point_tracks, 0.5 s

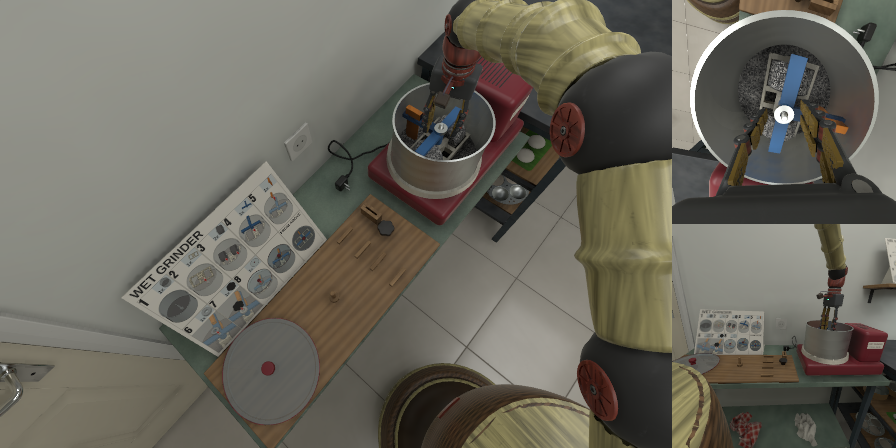R 262 -245 879, 9 40 91, -90 -36 25, 54. Base. Camera 951, -10 -40 -91
0: (450.9, 87.7, 0.770)
1: (455.9, 128.3, 0.870)
2: (426.5, 119.6, 0.888)
base: (0.000, 0.000, 0.000)

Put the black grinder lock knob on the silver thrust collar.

0: (452.2, 81.7, 0.754)
1: (457.3, 123.7, 0.854)
2: (426.8, 114.8, 0.873)
